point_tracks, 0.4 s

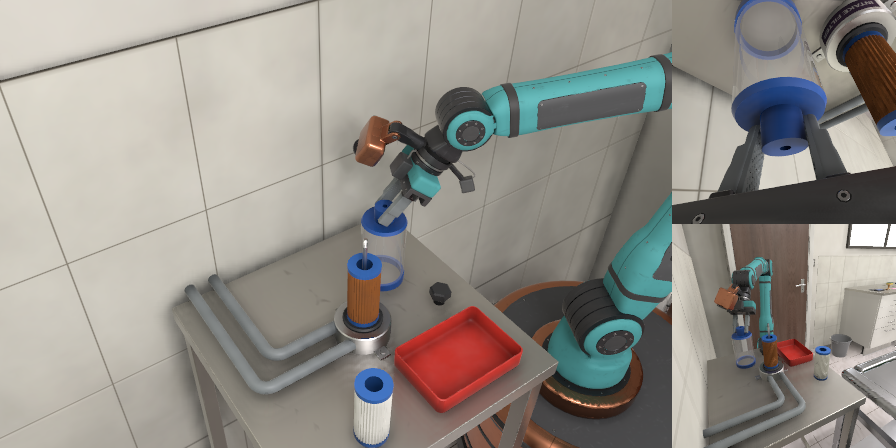R 88 -24 1176, -55 67 50, 9 64 -76, 36. Camera 928, 0 -76 -65
0: (424.4, 162.8, 1.116)
1: (381.2, 200.2, 1.198)
2: (385.6, 219.7, 1.155)

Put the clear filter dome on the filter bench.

0: (423.7, 170.7, 1.128)
1: (382.3, 213.4, 1.195)
2: (383.9, 220.3, 1.180)
